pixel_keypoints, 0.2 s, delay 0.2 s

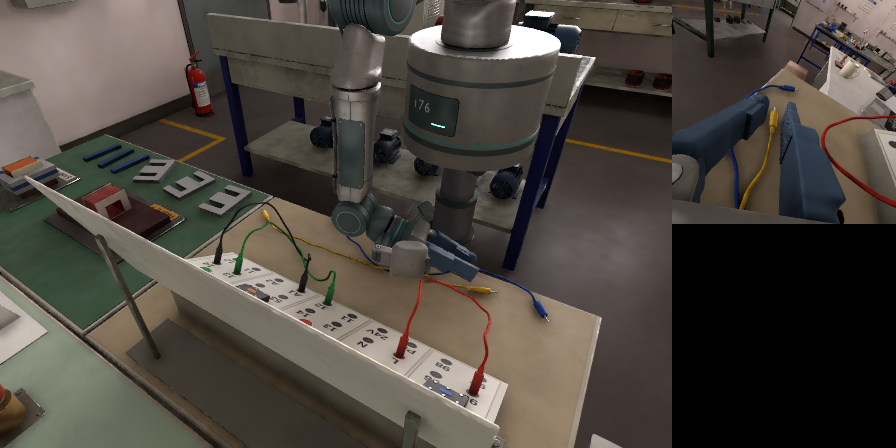R 256 90 803, 88 46 -9, -33 47 -82, 20. Camera 1418, -4 -80 -60

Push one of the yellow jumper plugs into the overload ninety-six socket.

R586542509642577507641595508
